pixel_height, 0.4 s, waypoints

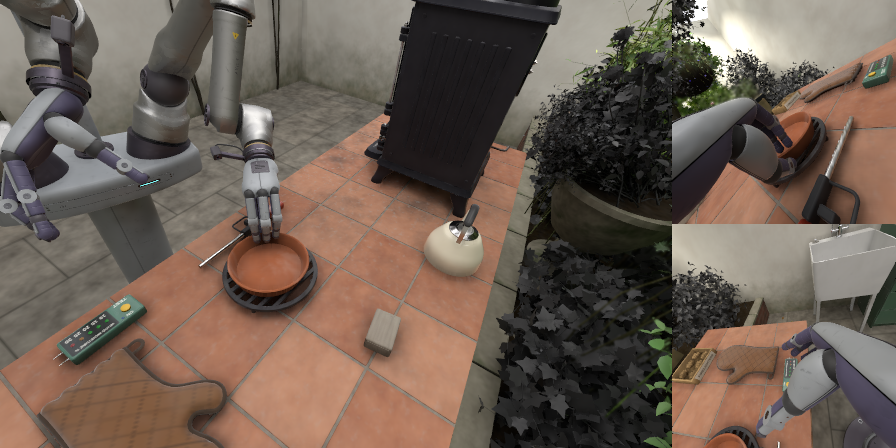R -302 277 323, 63 70 -33, -63 22 -74, 106, tips 16 -12 136, 28 115 137, 5 116 138, -18 116 134. L -113 432 443, 13 89 -44, -24 46 85, 17, tips 16 -35 137, 24 -68 138, 6 -69 138, -13 -68 133. Camera 478, 6 66 75, 100 -10 0

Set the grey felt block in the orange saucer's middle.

R093200202 L267223078505488491514t500509500i500491500m500492500r500490500
